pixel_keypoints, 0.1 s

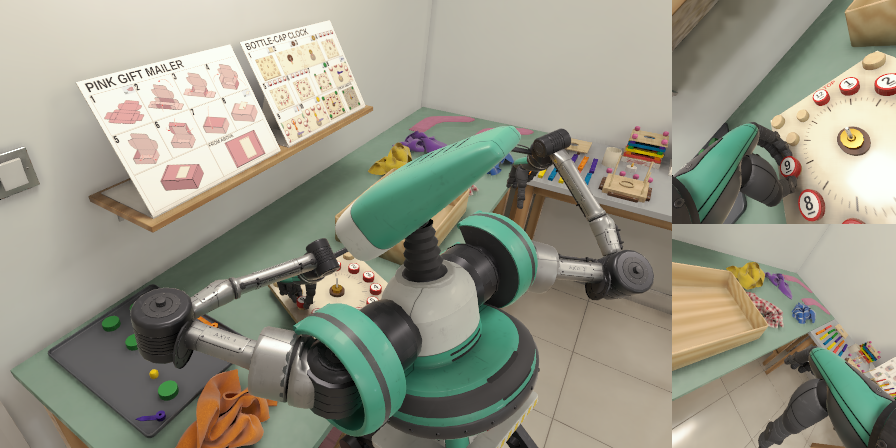R 498 -84 1259, -3 84 54, 11 -54 84, 96, tips 15 -12 123, 21 106 124, 4 106 125, -13 107 122, -28 104 102. L -84 186 1113, -1 85 53, 64 41 -65, 22, tips 15 -27 124, 24 -66 125, 6 -62 125, -11 -43 56, -22 -42 51. Base. Camera 824, 1 -84 -55

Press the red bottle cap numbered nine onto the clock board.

Rt500500500 L463555501468617505462609497t503477493i498513496m500510496r500500500l501500500 B500500500
